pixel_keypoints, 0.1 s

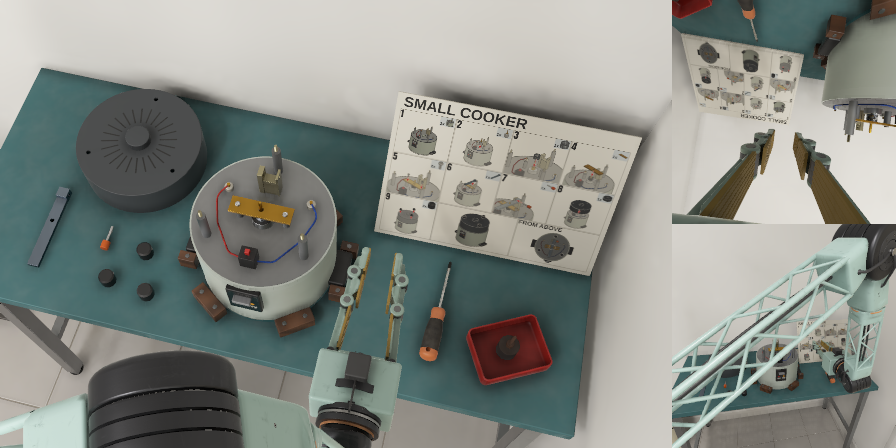R 68 69 1225, 20 -83 52, -98 -18 10, 38. Base. Camera 2141, 0 -44 -90

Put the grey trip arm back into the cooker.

R509642478531541488494543488
